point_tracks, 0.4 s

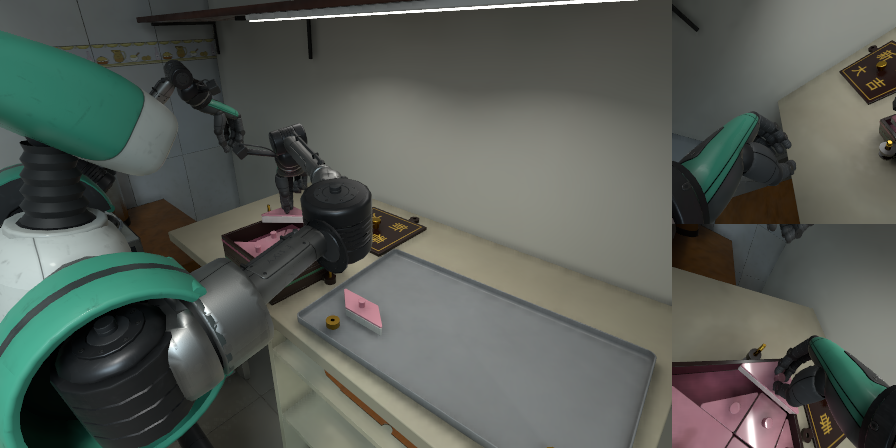R -122 -45 973, 1 89 45, -11 -45 89, 6, tips 16 35 124, 23 57 125, 6 54 125, -10 43 57, -22 41 52. L -285 -213 1059, 4 89 45, -61 38 -70, 18, tips 15 -30 124, 21 -63 125, 4 -63 125, -12 -64 121, -28 -65 109. Base. Camera 529, -3 -89 -46
0: (283.0, 158.7, 0.919)
1: (286.2, 207.1, 0.962)
2: (286.2, 203.0, 0.985)
3: (0.016, 0.035, 0.124)
4: (0.023, 0.057, 0.125)
5: (0.006, 0.054, 0.125)
6: (-0.010, 0.043, 0.057)
7: (-0.022, 0.041, 0.052)
10: (223.0, 99.6, 1.005)
11: (225.0, 146.8, 1.046)
12: (236.1, 143.4, 1.073)
13: (0.015, -0.030, 0.124)
14: (0.021, -0.063, 0.125)
15: (0.004, -0.063, 0.125)
16: (-0.012, -0.064, 0.121)
17: (-0.028, -0.065, 0.109)
base: (0.000, 0.000, 0.000)

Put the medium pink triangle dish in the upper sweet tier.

0: (283.9, 161.7, 0.928)
1: (286.8, 209.2, 0.972)
2: (286.8, 206.0, 0.989)
3: (0.015, 0.040, 0.122)
4: (0.023, 0.054, 0.124)
5: (0.006, 0.052, 0.124)
6: (-0.010, 0.042, 0.057)
7: (-0.021, 0.041, 0.053)
13: (0.015, -0.029, 0.124)
16: (-0.012, -0.063, 0.121)
